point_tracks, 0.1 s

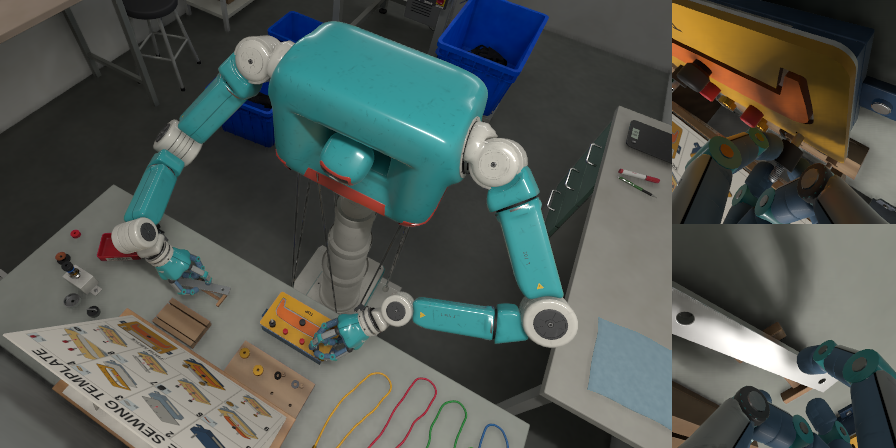R -350 145 1034, 38 56 74, 90 -4 -43, 0, tips 0 24 85, 20 0 123, 0 30 123, -21 0 123. L -42 285 949, -84 47 27, 47 39 79, 0, tips 0 -23 85, 10 0 123, 0 -16 124, -12 0 124. Base. Camera 1855, 8 -55 -83
0: (164.2, 256.5, 0.946)
1: (193.8, 280.2, 1.039)
2: (199.8, 280.4, 1.030)
3: (0.000, 0.024, 0.085)
4: (0.020, 0.000, 0.123)
5: (0.000, 0.030, 0.123)
6: (-0.021, 0.000, 0.123)
10: (361.0, 324.9, 0.917)
11: (319.0, 346.5, 0.957)
12: (314.6, 345.2, 0.941)
13: (0.000, -0.023, 0.085)
14: (0.010, 0.000, 0.123)
15: (0.000, -0.016, 0.124)
16: (-0.012, 0.000, 0.124)
base: (0.000, 0.000, 0.000)

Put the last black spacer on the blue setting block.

0: (164.3, 256.5, 0.946)
1: (193.8, 280.3, 1.039)
2: (199.8, 280.4, 1.030)
5: (0.000, 0.029, 0.123)
10: (360.8, 325.6, 0.922)
11: (319.0, 347.1, 0.962)
12: (314.6, 345.9, 0.946)
14: (-0.005, 0.000, 0.114)
15: (0.000, -0.013, 0.122)
16: (0.003, 0.000, 0.115)
